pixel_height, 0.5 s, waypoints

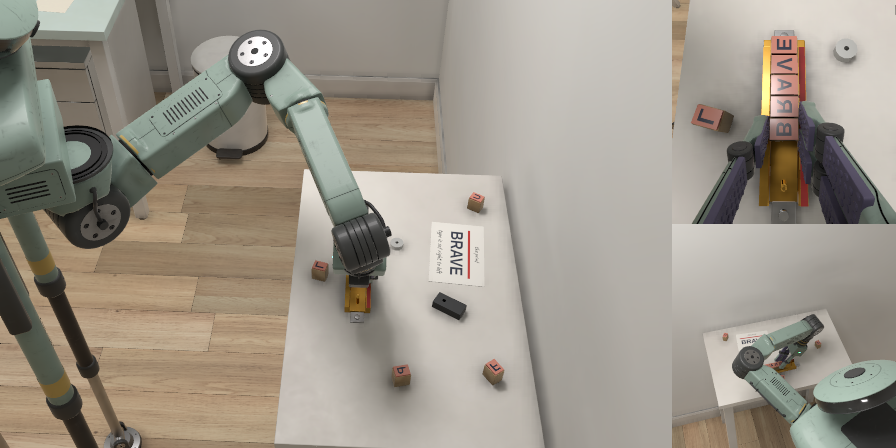R 45 1007 857, 2 85 52, 100 0 -4, 25. Base. Camera 1052, 0 72 69, 100 0 0

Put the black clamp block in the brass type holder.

R358266050500500500515 B500500500
